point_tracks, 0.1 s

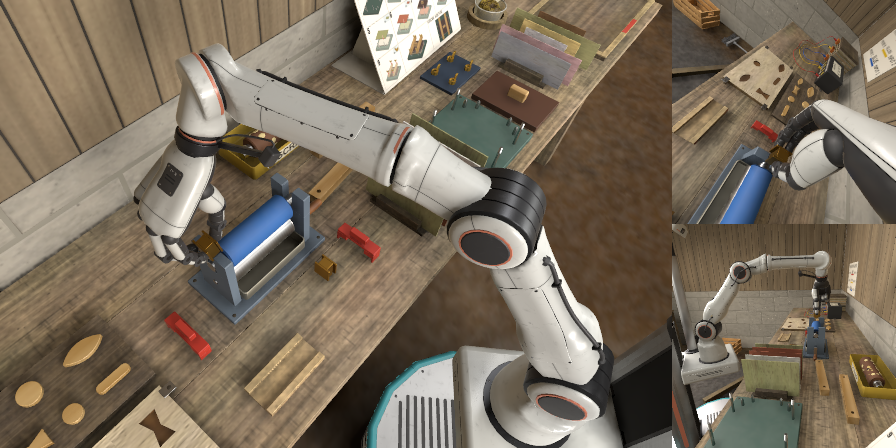R -224 32 846, 6 46 89, -65 69 -31, 21, tips 21 45 176, 34 87 178, 8 88 178, -14 61 80, -31 60 73. Base. Camera 915, 5 -58 -82
0: (180.3, 207.4, 0.739)
1: (212.7, 233.1, 0.852)
2: (195.0, 250.0, 0.839)
3: (0.021, 0.045, 0.176)
4: (0.034, 0.087, 0.178)
5: (0.008, 0.088, 0.178)
6: (-0.014, 0.061, 0.080)
7: (-0.031, 0.060, 0.073)
base: (0.000, 0.000, 0.000)

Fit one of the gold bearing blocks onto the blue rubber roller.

0: (181.2, 208.9, 0.742)
1: (209.7, 237.4, 0.853)
2: (198.4, 248.2, 0.845)
3: (0.025, 0.071, 0.167)
4: (0.031, 0.072, 0.173)
5: (0.008, 0.076, 0.173)
6: (-0.015, 0.062, 0.079)
7: (-0.031, 0.059, 0.073)
